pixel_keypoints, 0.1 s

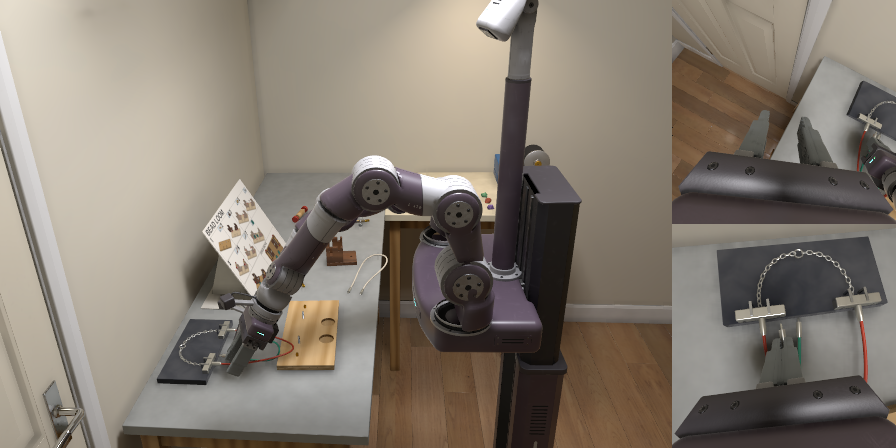R -271 338 1605, -48 70 53, 9 -56 82, 3. L -217 296 1303, -50 84 20, -23 -35 91, 41. Base. Camera 1021, -4 -90 -43

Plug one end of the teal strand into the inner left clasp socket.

R415649500396694503398687499 L425637500 B500500500
